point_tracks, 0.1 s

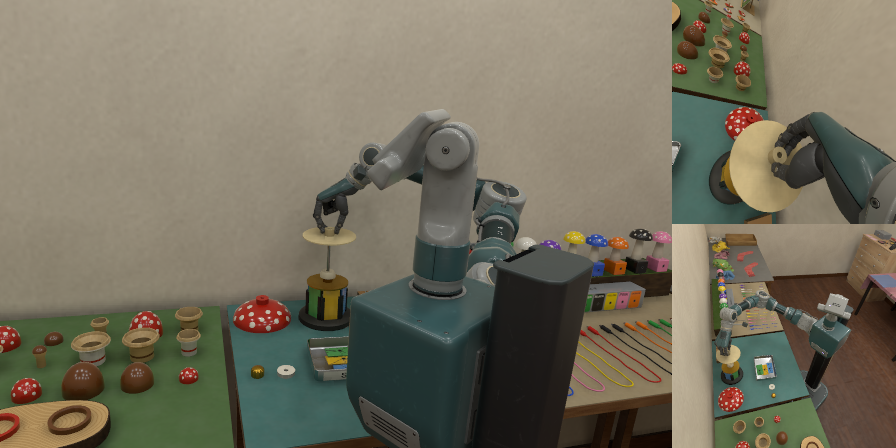R -17 11 1338, -7 96 28, -96 -13 23, 16, tips 15 28 124, 24 61 126, 6 58 125, -10 43 56, -22 42 51. Base. Camera 653, 5 -96 -29
0: (331.4, 181.9, 1.305)
1: (335.2, 228.0, 1.334)
2: (321.8, 226.1, 1.342)
3: (0.015, 0.028, 0.124)
4: (0.024, 0.061, 0.126)
5: (0.006, 0.058, 0.125)
6: (-0.010, 0.043, 0.056)
7: (-0.022, 0.042, 0.051)
base: (0.000, 0.000, 0.000)

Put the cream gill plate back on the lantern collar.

0: (331.4, 183.8, 1.307)
1: (332.4, 229.4, 1.337)
2: (324.6, 228.4, 1.342)
3: (0.019, 0.049, 0.117)
4: (0.021, 0.047, 0.120)
5: (0.006, 0.050, 0.122)
7: (-0.021, 0.041, 0.052)
